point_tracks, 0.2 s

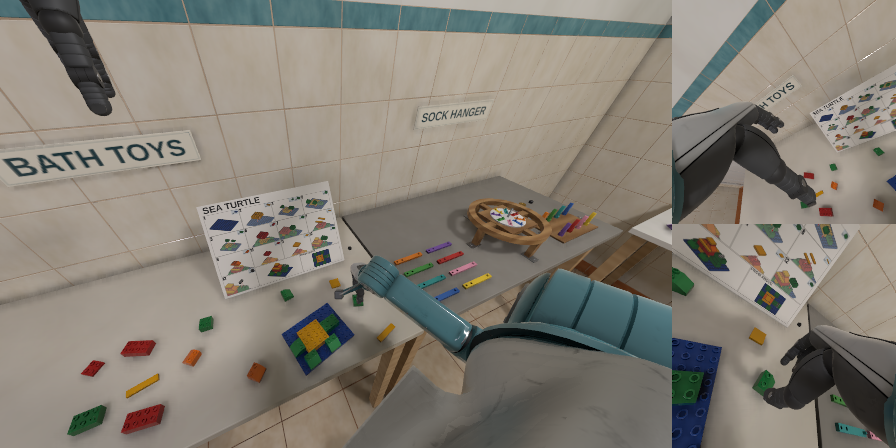R 64 203 677, 0 79 61, -10 -61 79, 28, tips 15 17 124, 15 76 125, 7 44 74. L -246 -136 231, 0 79 62, 63 48 -61, 96, tips 15 12 123, 21 -106 124, 4 -106 125. Base. Camera 634, 0 -79 -62
0: (358.8, 263.1, 0.604)
1: (357.7, 297.0, 0.658)
2: (354.9, 283.5, 0.696)
3: (0.015, 0.017, 0.124)
4: (0.015, 0.076, 0.125)
5: (0.007, 0.044, 0.074)
10: (-15.9, -104.9, 0.157)
11: (95.4, 99.5, 0.196)
12: (97.3, 85.8, 0.267)
13: (0.015, 0.012, 0.123)
14: (0.021, -0.106, 0.124)
15: (0.004, -0.106, 0.125)
base: (0.000, 0.000, 0.000)

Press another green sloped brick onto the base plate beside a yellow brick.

0: (359.1, 269.0, 0.616)
1: (358.0, 301.6, 0.672)
2: (355.2, 288.1, 0.709)
3: (0.016, 0.017, 0.124)
5: (0.007, 0.044, 0.073)
